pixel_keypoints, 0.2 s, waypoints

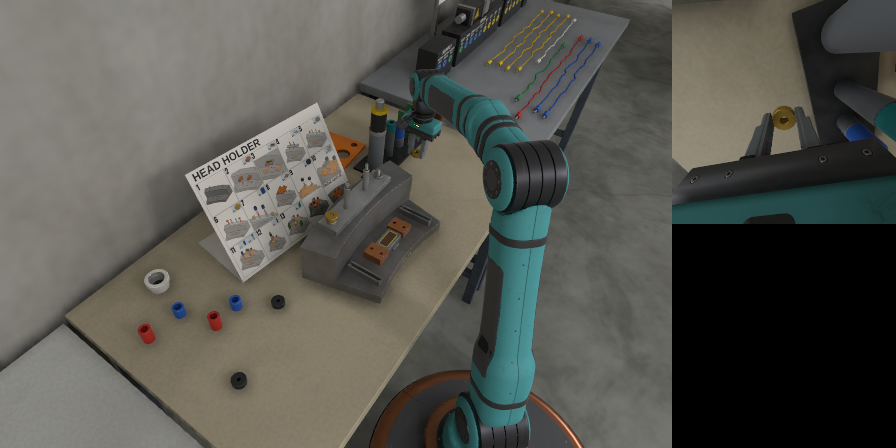R 247 -222 1442, -1 70 72, -77 -47 44, 30. Base. Camera 949, 1 -70 -72

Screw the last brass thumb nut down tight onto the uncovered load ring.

R587307453587365458574358453 B500500500
